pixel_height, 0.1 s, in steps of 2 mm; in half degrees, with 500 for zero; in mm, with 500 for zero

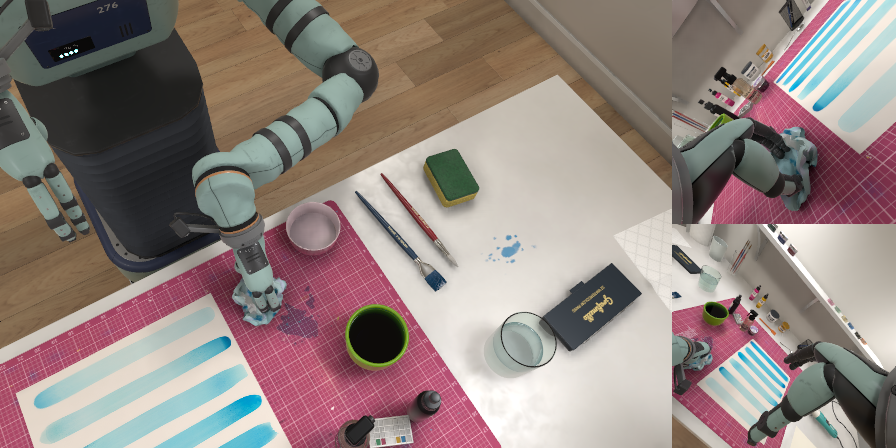R -256 489 280, 0 100 0, 52 0 -85, 81, tips 13 -10 103, 18 89 104, 3 90 105. L -80 813 291, 0 100 0, -52 0 85, 34, tips 12 -17 104, 18 -63 105, 4 -62 105. Camera 1579, 5 89 45, 100 -5 0

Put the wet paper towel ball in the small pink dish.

R059190545500500500500 L249287383500500500501t500501501i500501500
